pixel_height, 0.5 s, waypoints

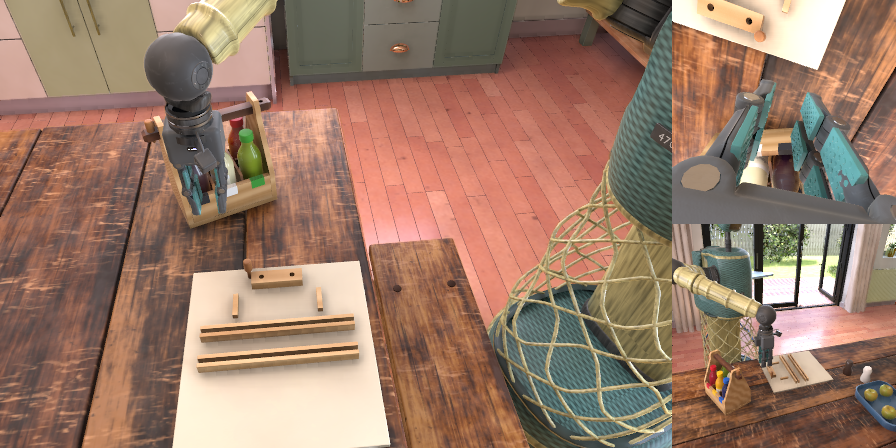R -210 577 631, -1 100 0, -99 -1 -11, 28. Camera 741, 0 71 70, 100 0 0

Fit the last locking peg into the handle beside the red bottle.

R247255089500458499500
